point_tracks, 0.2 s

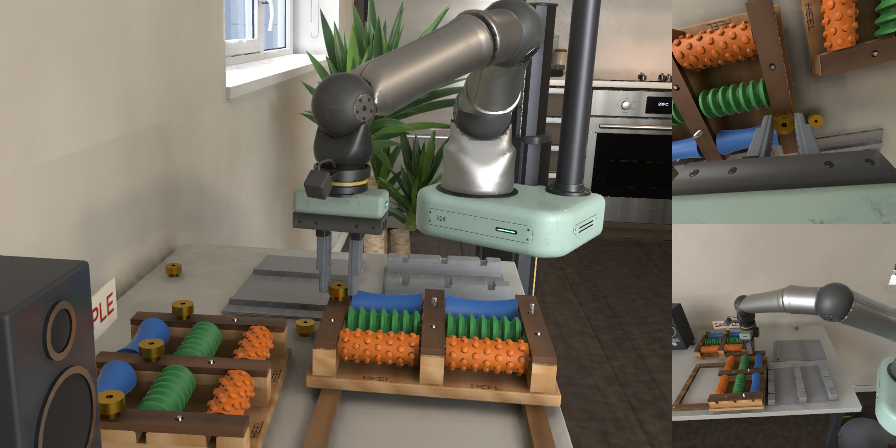R 4 75 951, -2 97 25, -97 -8 22, 26. Base. Camera 409, 2 -97 -26
0: (340.5, 189.2, 0.920)
1: (355.8, 283.8, 0.946)
2: (320.6, 280.2, 0.956)
base: (0.000, 0.000, 0.000)

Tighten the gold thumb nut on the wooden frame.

0: (339.9, 189.2, 0.920)
1: (361.7, 284.3, 0.944)
2: (315.0, 279.8, 0.957)
